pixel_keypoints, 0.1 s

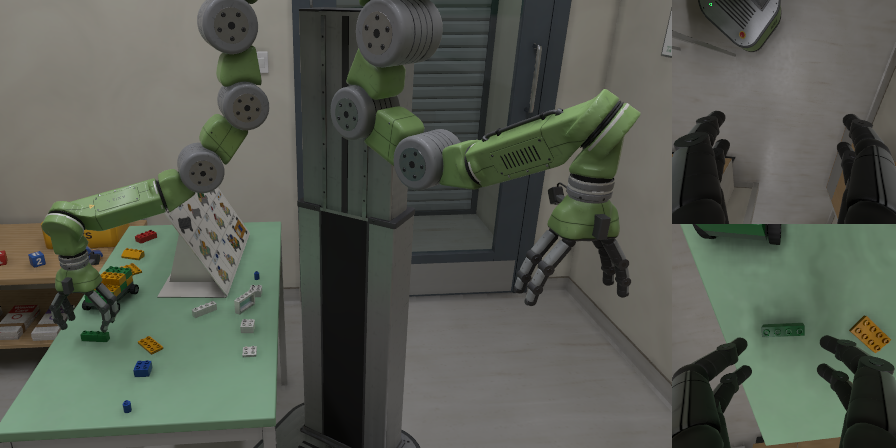R -580 226 1297, 0 92 40, 100 3 -7, 81, tips 18 -48 146, 18 48 146, -18 48 146, -18 -48 146. L 361 97 851, 1 92 40, 99 -7 14, 126, tips 18 74 147, 18 -74 147, -18 -74 147, -18 74 147. Base. Camera 1507, 0 -92 -40

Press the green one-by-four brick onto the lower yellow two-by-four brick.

R243576501231641501275644500t500499500i500500500m500500500r500500500 L746485501776587500688599500 B500500500
